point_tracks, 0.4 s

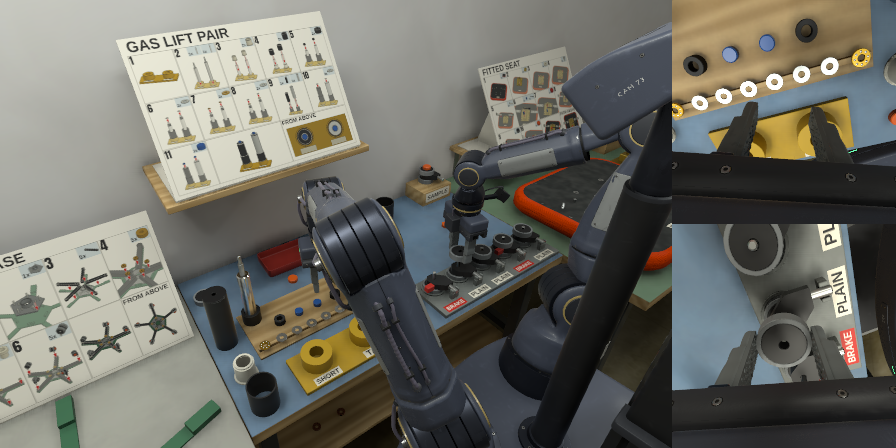R 304 67 1046, 5 83 56, 33 52 -79, 49. L -14 131 935, 4 82 56, 98 -15 14, 48. Base. Camera 1507, -4 -82 -56
0: (465.4, 209.0, 0.979)
1: (451.6, 242.7, 1.073)
2: (467.3, 258.7, 1.019)
10: (325.3, 238.7, 0.867)
11: (343.6, 280.3, 0.940)
12: (313.2, 285.4, 0.930)
base: (0.000, 0.000, 0.000)

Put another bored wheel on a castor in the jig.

0: (464.8, 213.5, 0.985)
1: (452.1, 247.6, 1.076)
2: (465.7, 261.6, 1.029)
